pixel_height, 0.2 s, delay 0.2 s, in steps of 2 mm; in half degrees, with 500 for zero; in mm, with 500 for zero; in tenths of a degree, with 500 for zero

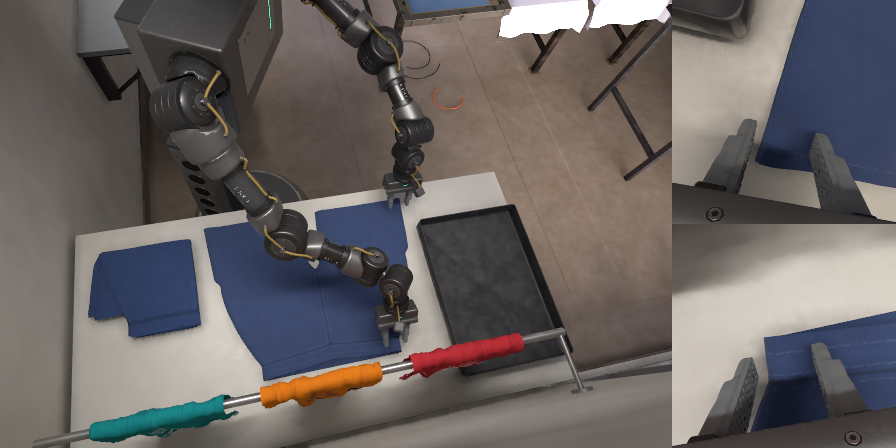R 253 1251 199, 11 82 -56, -98 0 -21, 45. L 286 1249 629, 5 97 -26, -98 -1 -20, 45. Base. Camera 2089, 6 91 40, 100 -7 0

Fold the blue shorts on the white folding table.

R392342411499501502502 L396204411500500502504 B500500500
